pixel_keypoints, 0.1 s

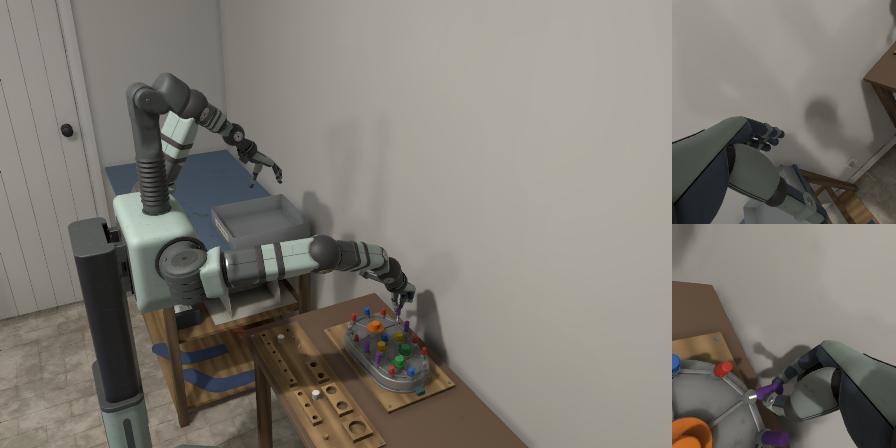R 189 246 1673, -5 89 46, 68 -31 67, 4, tips 13 26 104, 13 48 106, 6 37 55, -9 36 48. L -232 -136 1860, -3 88 47, -89 19 -42, 81, tips 13 10 103, 18 -89 104, 3 -89 105, -11 -90 102. Base. Camera 1108, 3 -88 -47

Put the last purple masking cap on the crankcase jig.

R566575503561627504563624501t501507498i501492497m500499500r500500500 L428386500 B500500500
